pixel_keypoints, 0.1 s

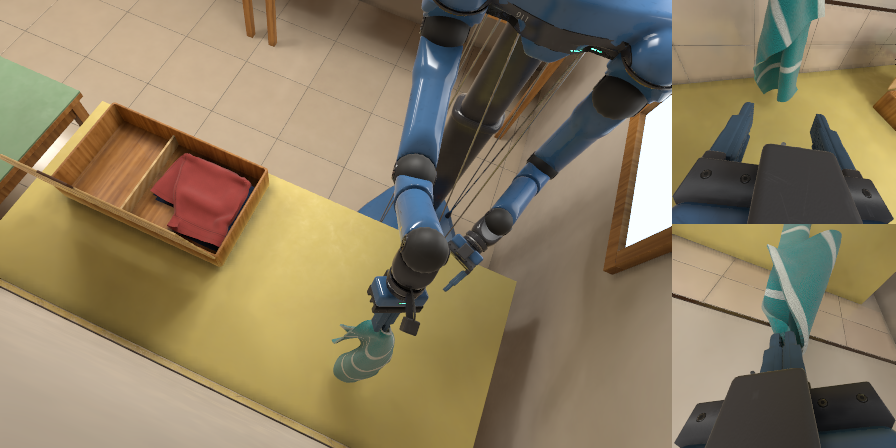R 88 196 837, -25 69 68, 95 5 30, 5. L 275 143 1152, -74 67 2, -65 -73 23, 70. Base. Camera 1403, 9 -38 -92

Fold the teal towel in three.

R565593500538646501548645499 B500500500
